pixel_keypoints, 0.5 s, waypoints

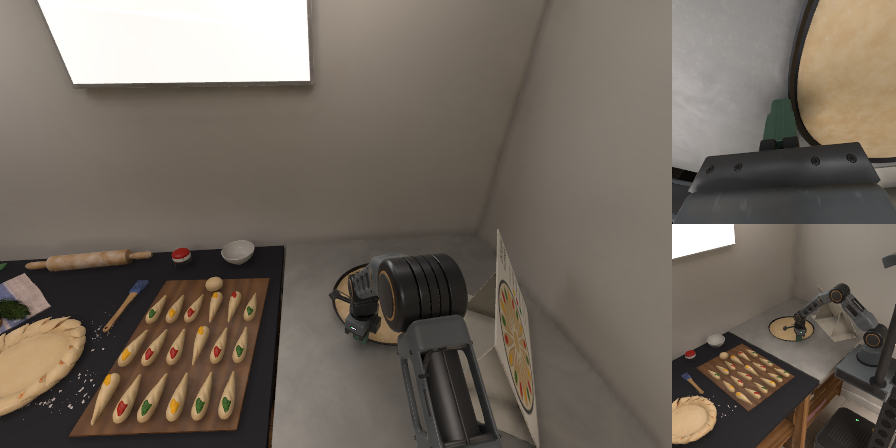R 70 313 837, 0 85 53, 52 -46 72, 0. Base. Camera 739, 0 -84 -54

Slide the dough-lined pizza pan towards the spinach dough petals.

R526616495520671485527653506
